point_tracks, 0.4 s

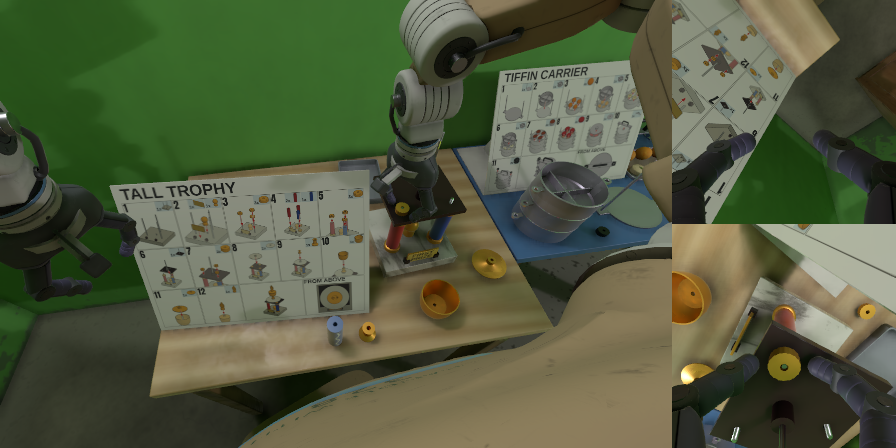R 126 -33 574, 6 54 84, -65 -62 44, 39, tips 0 -28 146, 0 27 147. L -302 55 396, -18 48 86, -52 69 -50, 45, tips 0 31 146, 0 -30 146. Base. Camera 623, 0 -59 -81
0: (411.4, 160.3, 0.474)
1: (413.7, 215.0, 0.562)
2: (390.5, 196.7, 0.587)
3: (0.000, -0.028, 0.146)
4: (0.000, 0.027, 0.147)
10: (43.6, 220.4, 0.293)
11: (79.6, 285.4, 0.380)
12: (124.7, 247.2, 0.412)
13: (0.000, 0.031, 0.146)
14: (0.000, -0.030, 0.146)
base: (0.000, 0.000, 0.000)

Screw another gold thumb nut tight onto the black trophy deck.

0: (412.6, 153.6, 0.461)
1: (415.0, 210.6, 0.549)
2: (391.0, 192.0, 0.575)
3: (0.000, -0.029, 0.146)
4: (0.000, 0.027, 0.146)
10: (43.9, 220.2, 0.293)
11: (79.6, 285.3, 0.380)
12: (125.0, 247.0, 0.412)
14: (0.000, -0.031, 0.147)
